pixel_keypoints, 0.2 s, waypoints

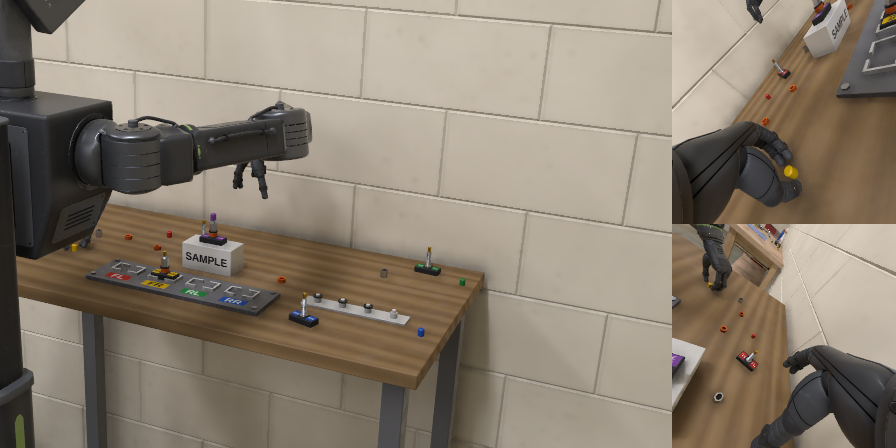R -193 -78 1967, -6 95 31, -68 -27 69, 81, tips 13 -11 103, 20 89 104, 5 89 105, -8 33 55, -18 33 50. L -593 46 1960, -5 95 31, -78 16 -60, 25, tips 13 -20 104, 20 -58 105, 5 -59 105, -8 -34 55, -18 -33 50. Base. Camera 1567, 5 -95 -31

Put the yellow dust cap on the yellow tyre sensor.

R416370500t500501500i500500501m500500500r500500500l500500499 L237453500231531501248527499t500497500i500502500m500504500r500500500l500500500 B500500500
